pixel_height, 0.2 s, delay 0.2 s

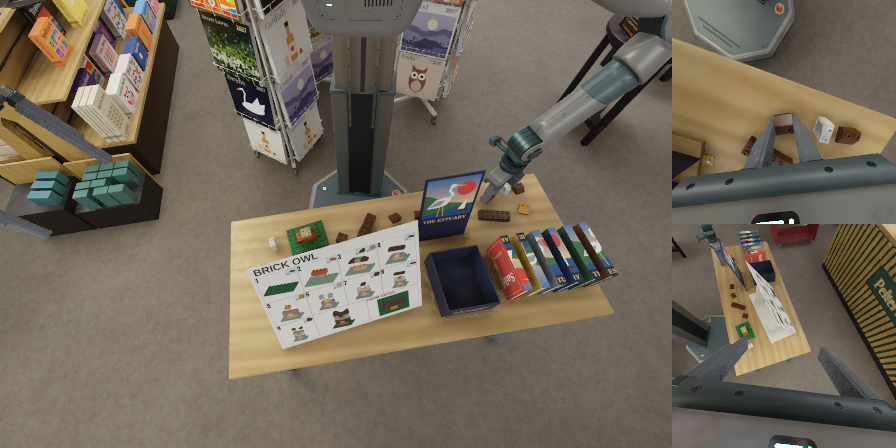R -417 355 254, 54 82 -16, -29 0 -96, 128. L 474 893 561, 0 100 0, 80 0 59, 31. Base. Camera 910, -5 88 47, 100 5 0

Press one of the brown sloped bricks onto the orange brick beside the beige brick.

R072190555500500500500 L488194025500500500490 B500500500
